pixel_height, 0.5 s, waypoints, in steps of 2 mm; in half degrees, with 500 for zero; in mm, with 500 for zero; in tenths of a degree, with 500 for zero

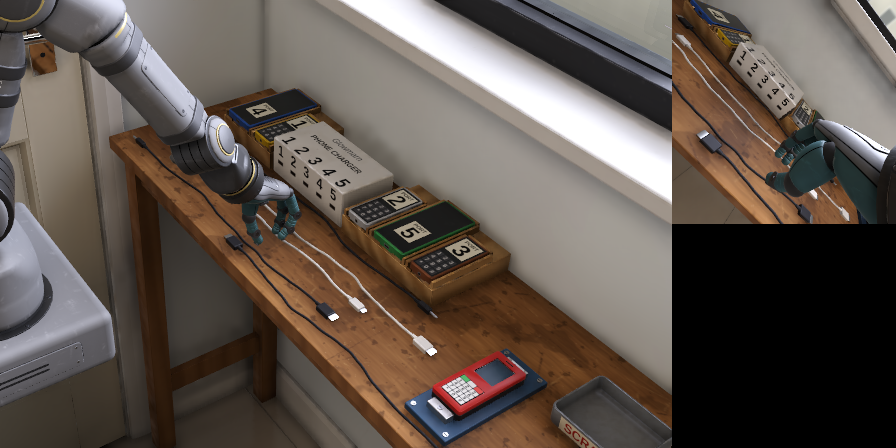R -55 820 1066, 0 100 0, 80 0 60, 21, tips 12 23 104, 18 56 105, 3 56 105. Base. Camera 1689, 3 60 80, 100 -5 0

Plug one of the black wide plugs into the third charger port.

R241226423500499500501t500500500i500500500m500500500 B501500500
